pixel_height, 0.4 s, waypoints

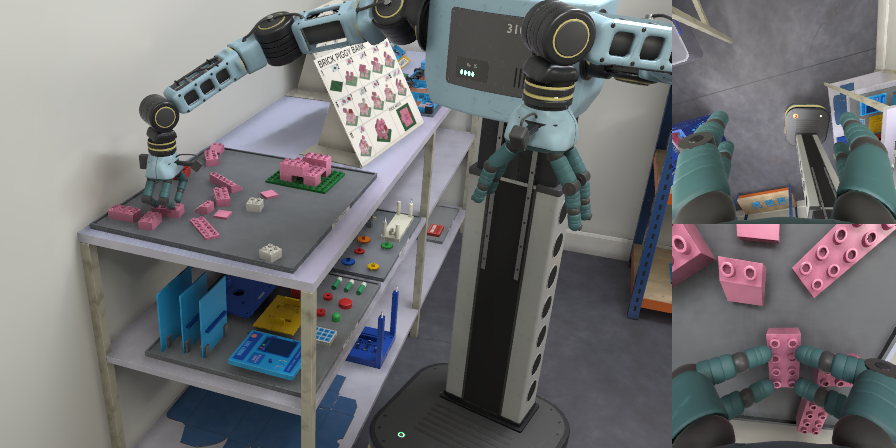R -360 705 1449, 0 100 0, -19 0 -98, 19, tips 19 -18 109, 19 17 109, -19 18 109, -19 -18 109. L 265 399 860, 0 100 0, -81 0 58, 112, tips 19 66 131, 19 -66 131, -19 -66 131, -19 66 131. Base. Camera 728, 1 45 89, 100 -2 0

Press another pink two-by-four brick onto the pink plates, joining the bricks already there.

R167208021500499500494t500505500i500495500m500495500r500504500 L530201328 B500500500
